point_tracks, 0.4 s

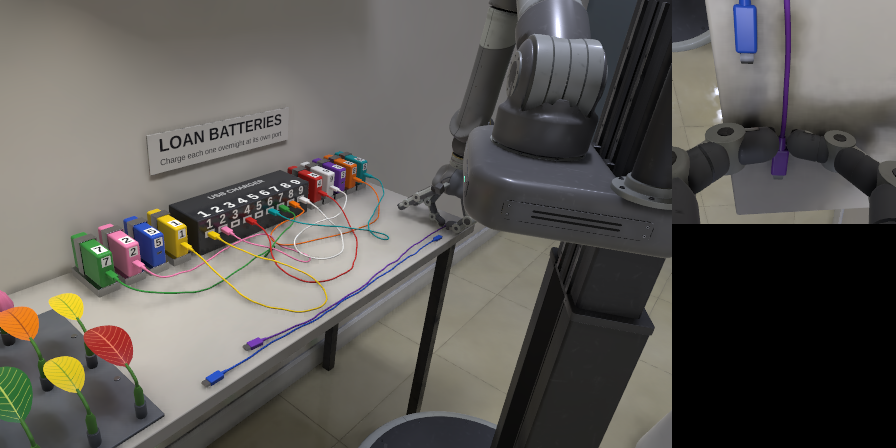R 290 5 1366, -13 86 49, -72 -42 55, 5, tips 0 -16 158, 30 125 157, 0 12 160, -30 122 160. Base. Camera 608, 8 -89 -46
0: (454.8, 184.4, 1.307)
1: (447.7, 226.9, 1.359)
2: (439.9, 222.9, 1.373)
3: (0.000, -0.016, 0.158)
4: (0.030, 0.125, 0.157)
5: (0.000, 0.012, 0.160)
6: (-0.030, 0.122, 0.160)
base: (0.000, 0.000, 0.000)

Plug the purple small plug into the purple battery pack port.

0: (454.8, 184.7, 1.307)
1: (446.9, 226.8, 1.360)
2: (440.6, 223.5, 1.371)
3: (0.000, -0.010, 0.158)
5: (0.000, 0.007, 0.159)
6: (-0.030, 0.125, 0.156)
